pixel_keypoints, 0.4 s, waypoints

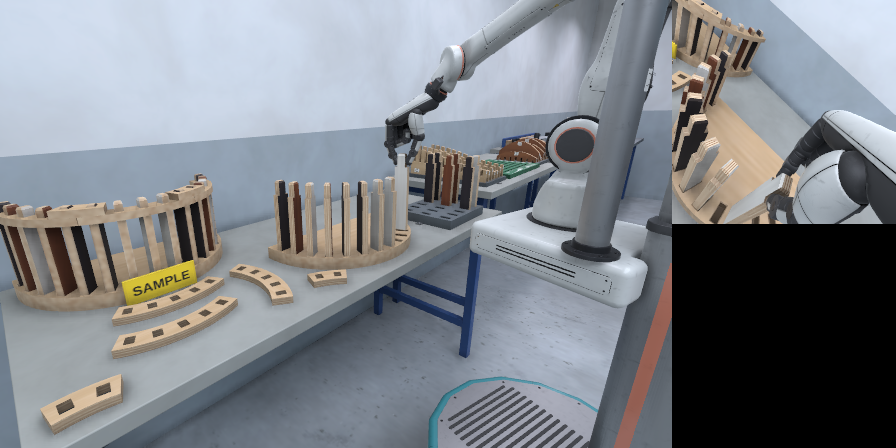R 202 -197 1054, 2 95 31, -84 -16 52, 6, tips 21 47 175, 22 86 177, 10 63 89, -14 60 79, -31 60 72. Base. Camera 402, -2 -95 -31

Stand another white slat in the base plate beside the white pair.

R565346490565408493560407489t503524492i504476491m500500500r500500500l501500500 B500500500
